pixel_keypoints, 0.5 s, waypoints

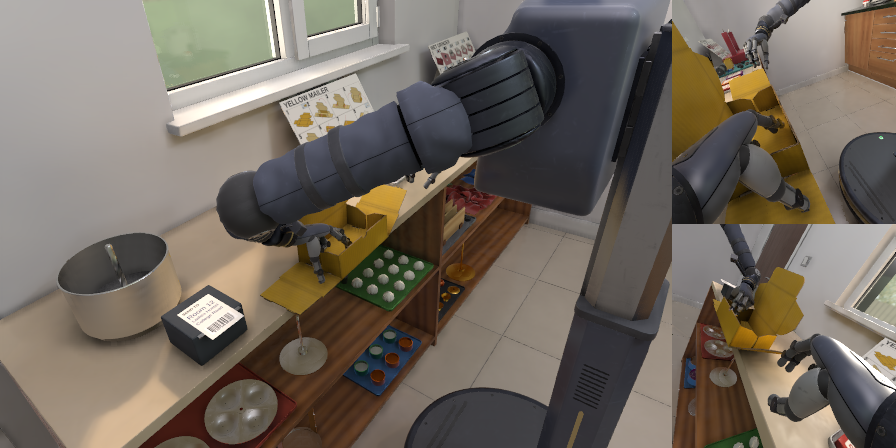R 240 -124 1258, -39 89 23, -87 -28 -42, 42, tips 15 19 124, 24 75 125, 6 75 125, -10 40 66, -21 39 60. L -1 89 1040, 49 78 39, -57 63 -54, 96, tips 15 12 123, 23 -106 124, 6 -106 125, -10 -40 66, -22 -39 60. Base. Camera 1433, -8 -85 -52

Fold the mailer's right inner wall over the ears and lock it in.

R587403505577465503560454503t500500500i500500501m500500500r500500499l501500500 L474503502486586499513536500t500500501i501499500m500500500r500500504l499500501 B500500500
